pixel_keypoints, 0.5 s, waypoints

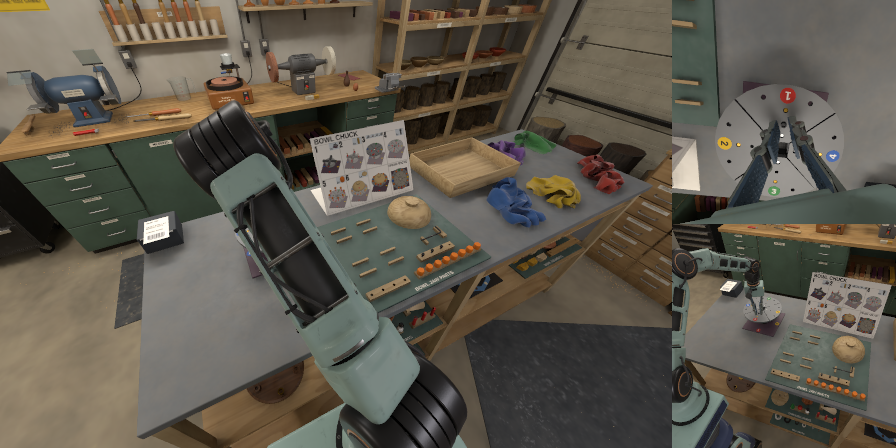R -195 16 840, 0 73 68, -67 51 -55, 18. Base. Camera 716, 0 -73 -68

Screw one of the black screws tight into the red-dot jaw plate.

R430461499439500503435512495 B500500500
